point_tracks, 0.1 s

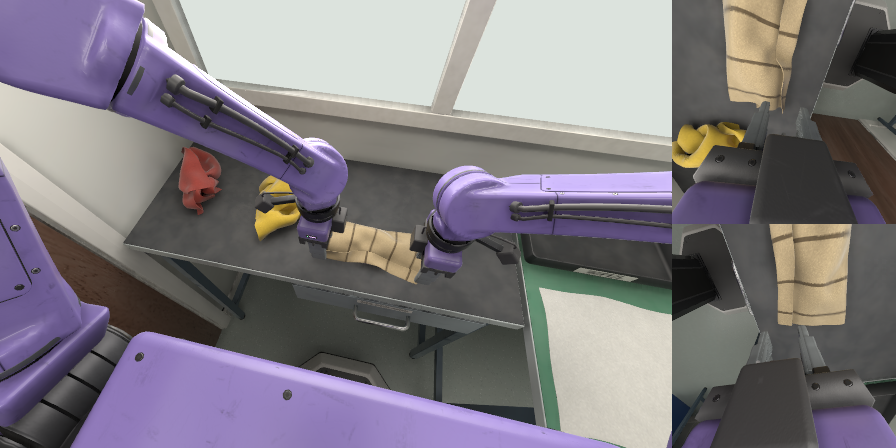R 168 82 529, -1 53 85, 22 -83 52, 40. L -28 37 556, 1 53 85, -22 83 -52, 40. Base. Head 12 58. Camera 1358, 0 -53 -85
0: (445.1, 235.0, 0.427)
1: (422.3, 280.6, 0.513)
2: (424.2, 252.1, 0.544)
10: (317.7, 207.0, 0.454)
11: (317.4, 255.0, 0.540)
12: (324.8, 229.1, 0.571)
base: (0.000, 0.000, 0.000)
head: (0.211, 1.013)

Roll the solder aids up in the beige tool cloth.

0: (435.5, 241.9, 0.438)
1: (415.6, 285.5, 0.525)
2: (417.7, 257.4, 0.556)
10: (316.1, 215.7, 0.464)
11: (315.7, 261.7, 0.550)
12: (323.1, 235.8, 0.581)
